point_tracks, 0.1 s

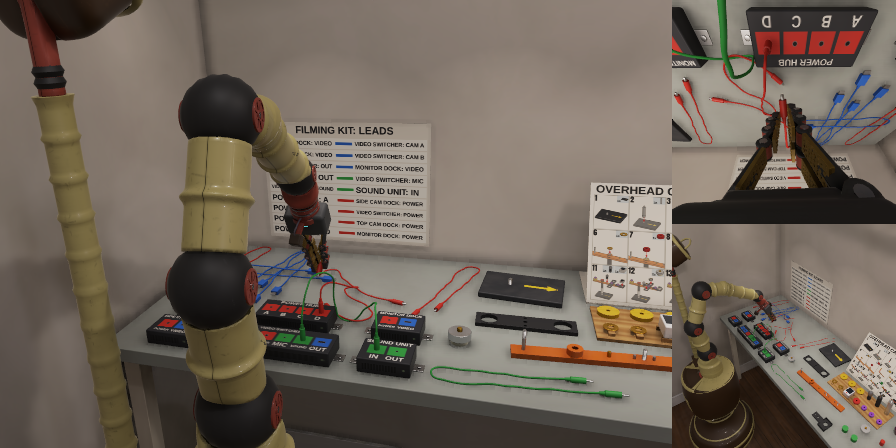R -39 89 1381, 16 68 72, -97 -4 25, 11. Base. Camera 1489, -4 -94 -33
0: (309.3, 226.2, 1.295)
1: (324.9, 260.4, 1.377)
2: (312.7, 259.6, 1.385)
base: (0.000, 0.000, 0.000)

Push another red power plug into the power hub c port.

0: (301.4, 243.9, 1.310)
1: (317.5, 275.2, 1.395)
2: (306.8, 274.2, 1.403)
